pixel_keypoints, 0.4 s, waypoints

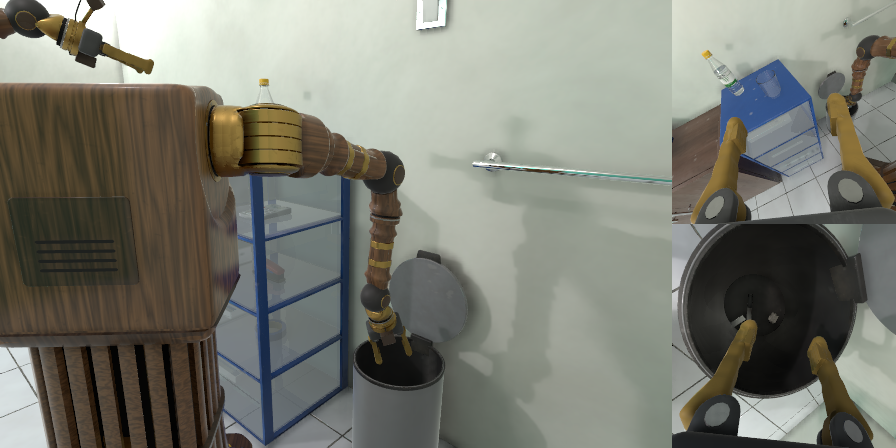R 151 342 1101, 27 81 53, 96 -29 -5, 66. L -431 -352 924, 77 22 60, 53 30 -79, 100. Camera 994, 0 -97 -26

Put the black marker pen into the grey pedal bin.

R534600435522662439568642437 L246224500312263500303263500
